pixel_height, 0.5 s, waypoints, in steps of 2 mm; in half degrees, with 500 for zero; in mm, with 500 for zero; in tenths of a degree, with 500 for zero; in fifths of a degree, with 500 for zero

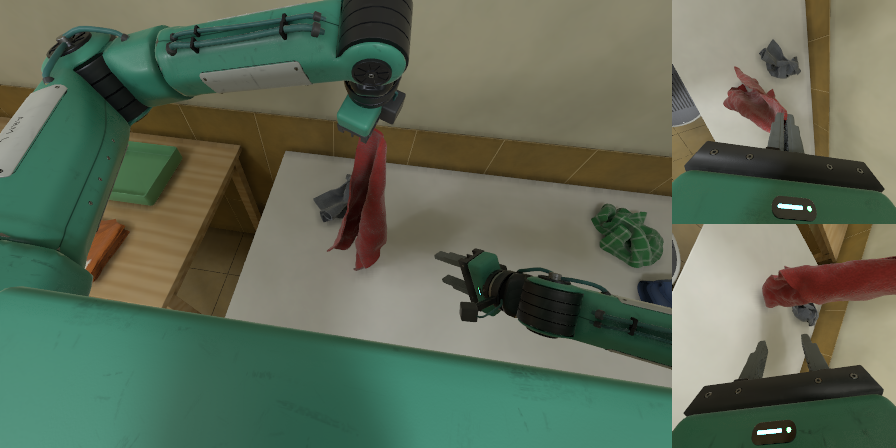R 234 581 258, -40 69 60, -38 -72 58, 50. L 54 334 410, 7 90 44, 47 -42 77, 3. Base. Head 9 57. Camera 1692, 0 84 54, 100 0 0

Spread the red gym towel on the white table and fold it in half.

R445267555 L367126679500500500501 B500500500 E499500
